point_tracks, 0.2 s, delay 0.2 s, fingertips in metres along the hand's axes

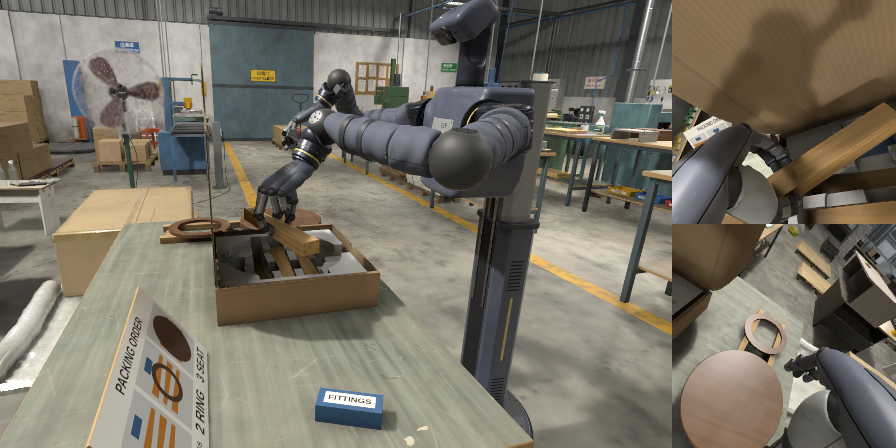R -95 -240 1307, -3 95 30, -98 3 -18, 96, tips 15 -12 123, 21 106 124, 4 106 125, -13 107 122, -28 104 102. L -118 4 857, -2 96 29, 79 -16 59, 25, tips 15 -27 124, 24 -67 125, 6 -68 125, -10 -43 56, -22 -41 51. Base. Camera 428, 3 -95 -30
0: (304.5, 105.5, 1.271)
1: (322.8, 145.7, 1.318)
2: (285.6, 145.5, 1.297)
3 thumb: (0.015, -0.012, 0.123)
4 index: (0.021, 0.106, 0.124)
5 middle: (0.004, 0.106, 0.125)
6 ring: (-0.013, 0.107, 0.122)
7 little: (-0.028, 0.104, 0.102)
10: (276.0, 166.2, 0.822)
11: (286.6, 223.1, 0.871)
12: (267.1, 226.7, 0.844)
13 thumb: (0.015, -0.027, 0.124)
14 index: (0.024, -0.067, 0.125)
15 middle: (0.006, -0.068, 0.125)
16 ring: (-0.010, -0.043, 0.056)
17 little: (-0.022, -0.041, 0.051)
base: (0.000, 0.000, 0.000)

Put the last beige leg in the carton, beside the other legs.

0: (304.6, 105.5, 1.271)
1: (322.9, 145.6, 1.317)
2: (285.7, 145.5, 1.297)
10: (260.4, 178.8, 0.893)
11: (268.7, 231.8, 0.934)
12: (254.9, 233.1, 0.924)
13 thumb: (0.017, -0.047, 0.118)
14 index: (0.023, -0.058, 0.123)
15 middle: (0.006, -0.059, 0.121)
17 little: (-0.021, -0.041, 0.051)
